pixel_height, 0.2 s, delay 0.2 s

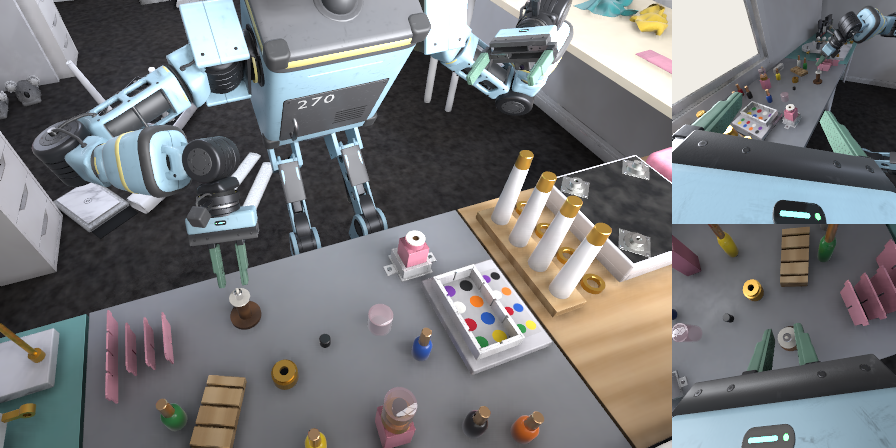R -189 607 412, 9 83 -55, -99 0 -16, 28. L 305 412 730, -58 27 -77, -69 34 64, 110. Base. Camera 737, -1 75 66, 100 2 0

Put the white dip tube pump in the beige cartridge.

R236287100501500500500 L500076325 B500500500
